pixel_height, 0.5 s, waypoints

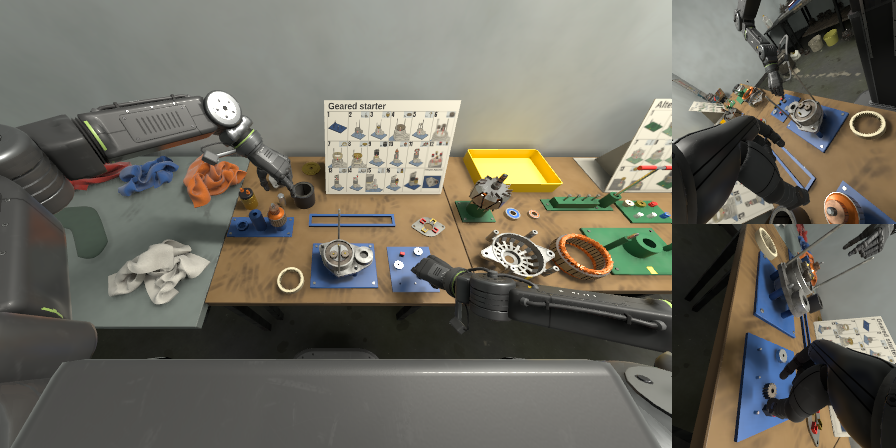R 236 579 216, 21 94 27, -78 0 63, 17, tips 12 19 104, 13 60 106, 5 37 62, -9 34 55, -18 32 50. L -142 422 384, 0 100 0, -95 0 32, 41, tips 13 -3 105, 13 -76 105, 5 -37 62, -8 -34 56, -17 -33 50. Base. Head 0 56. Camera 624, 0 83 56, 100 0 0

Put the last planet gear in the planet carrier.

R423271047500557500501t500501500i500499500m500500500r500500500l500500500 L279190202500500500499t500500500i500500500m500500499r500500499l500500500 B500500500 E500499
